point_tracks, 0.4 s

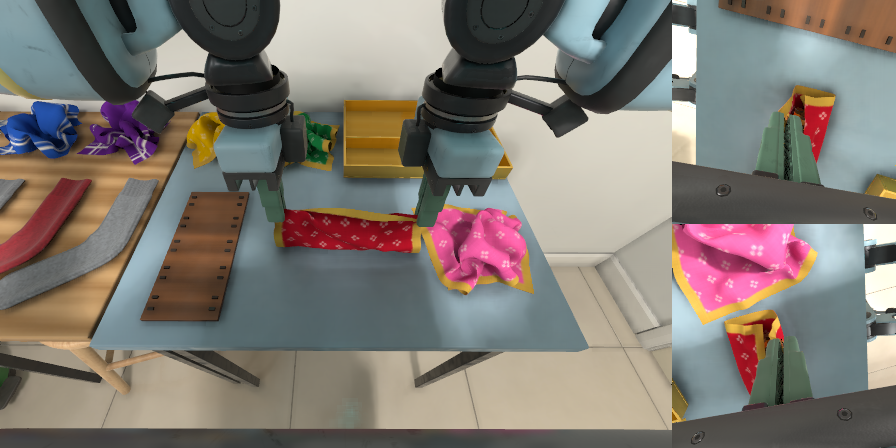R 110 -12 343, 0 70 71, 0 71 -70, 3. L -74 -18 349, 1 70 72, 1 -72 70, 3. Base. Head 0 54. Camera 370, 0 -58 -81
0: (455.1, 117.6, 0.258)
1: (423.0, 206.6, 0.351)
2: (427.0, 219.3, 0.335)
10: (254.0, 113.7, 0.263)
11: (276.5, 201.9, 0.357)
12: (273.5, 214.6, 0.341)
base: (0.000, 0.000, 0.000)
head: (0.002, 0.950)

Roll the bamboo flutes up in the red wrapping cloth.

0: (443.1, 99.1, 0.288)
1: (417.8, 191.2, 0.374)
2: (422.3, 202.2, 0.354)
10: (262.2, 95.5, 0.291)
11: (279.9, 186.8, 0.378)
12: (276.7, 198.0, 0.358)
